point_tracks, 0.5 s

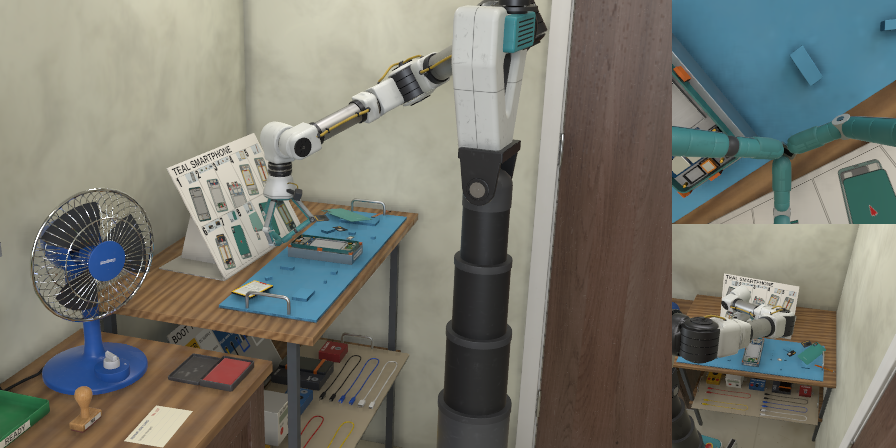R -140 69 2219, -1 95 32, -100 2 -9, 6, tips 0 -7 165, 10 4 167, -10 3 167. Base. Camera 809, 1 -95 -32
0: (279.5, 204.9, 2.180)
1: (285.1, 249.9, 2.220)
2: (274.8, 250.1, 2.218)
3: (0.000, -0.007, 0.165)
4: (0.010, 0.004, 0.167)
5: (-0.010, 0.003, 0.167)
base: (0.000, 0.000, 0.000)

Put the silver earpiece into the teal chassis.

0: (297.2, 195.8, 2.243)
1: (299.6, 238.8, 2.289)
2: (295.5, 241.0, 2.273)
3: (0.000, -0.005, 0.164)
4: (0.003, 0.002, 0.164)
5: (-0.003, 0.002, 0.164)
